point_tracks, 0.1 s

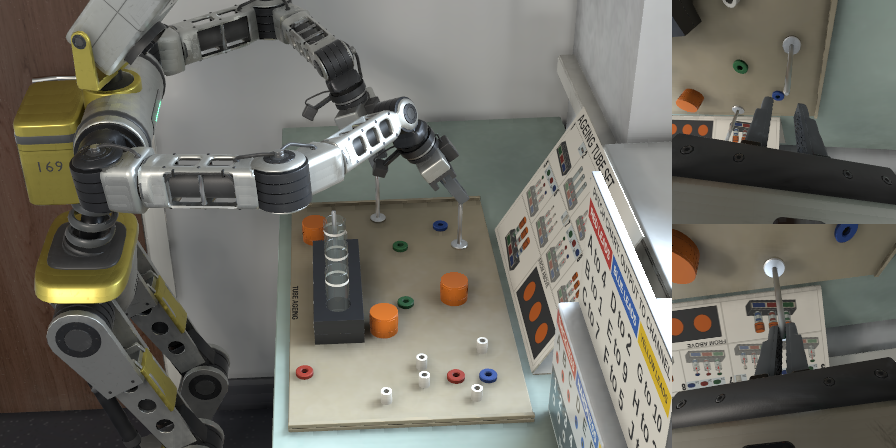R 222 -54 2009, 58 61 53, -18 -54 82, 7. L 80 -128 2126, 40 82 41, 28 -53 80, 26. Base. Camera 1214, -3 -84 -55
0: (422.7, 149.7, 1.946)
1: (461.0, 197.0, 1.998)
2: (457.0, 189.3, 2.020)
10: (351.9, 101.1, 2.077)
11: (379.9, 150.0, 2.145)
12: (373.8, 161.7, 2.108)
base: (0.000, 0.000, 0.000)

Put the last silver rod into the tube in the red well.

0: (402.4, 146.9, 1.904)
1: (441.2, 194.6, 1.959)
2: (438.2, 188.7, 1.976)
10: (351.8, 101.1, 2.078)
11: (379.9, 149.9, 2.145)
12: (373.8, 161.6, 2.108)
